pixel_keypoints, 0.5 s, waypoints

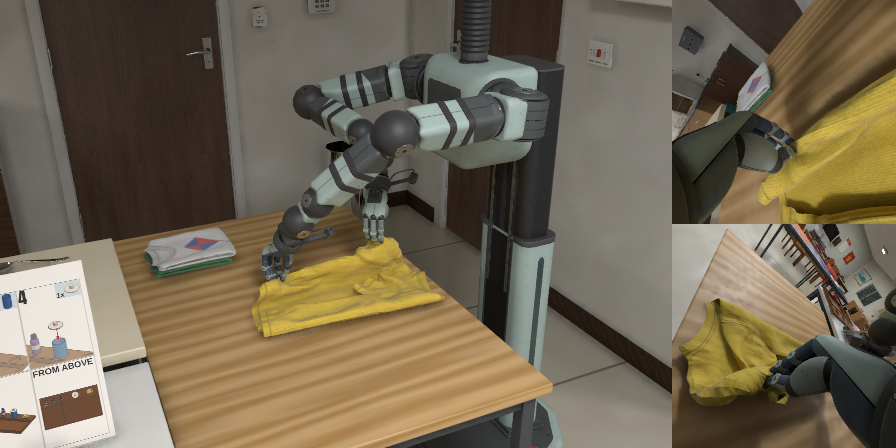R 104 33 1691, 3 91 40, -23 40 -89, 0, tips 13 31 105, 18 42 105, 4 41 106, -11 38 102. L -127 125 1624, 3 92 40, 64 29 -71, 0, tips 14 -39 102, 18 -50 106, 1 -44 104, -11 -41 102. Base. Camera 832, -3 -91 -41

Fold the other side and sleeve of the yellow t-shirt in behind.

R533446518535511518534516518t504537479i497477487m500489493r500500500 L437504516442575516437570516t503475484i498523489m503508496r500500500 B500500500
